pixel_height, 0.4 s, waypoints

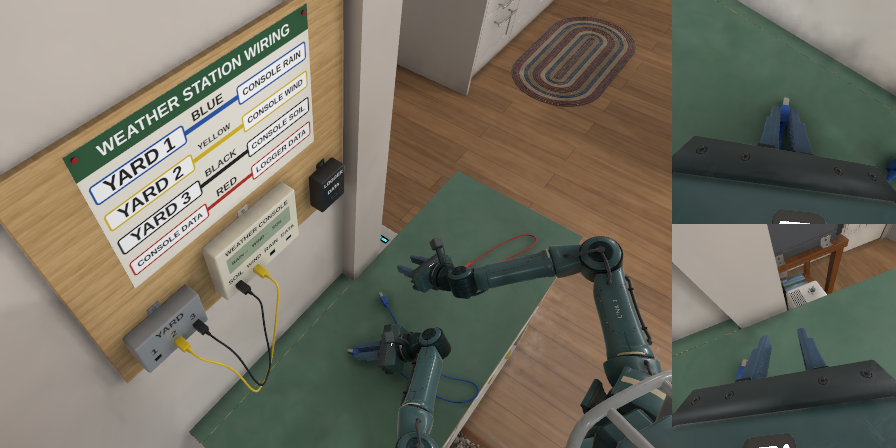R 185 1223 824, -51 58 64, 78 -1 63, 38. L 53 1288 602, -80 57 17, 21 0 98, 12. Base. Camera 1304, -1 79 62, 100 1 0

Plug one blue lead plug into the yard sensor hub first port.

R400272073500511500500 L351344047499517499489 B500500500
